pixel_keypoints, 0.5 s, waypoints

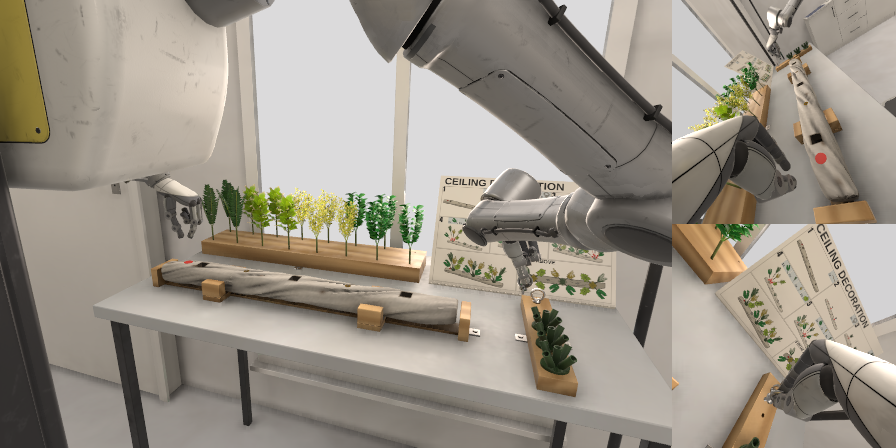R 400 115 833, 33 93 15, 34 -26 90, 0, tips 18 45 134, 19 54 135, 7 47 76, -11 44 68. L -402 24 1055, 0 96 27, -100 -1 3, 1, tips 16 -38 135, 17 -63 136, 7 -47 80, -11 -44 72. Base. Camera 397, 0 -96 -27

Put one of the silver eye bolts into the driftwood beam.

R613477548628555543629550549t502521491i503479490m500500495r500501494 L345446501345512501355512500t500500500i500499501m500500501r500500500 B500500500
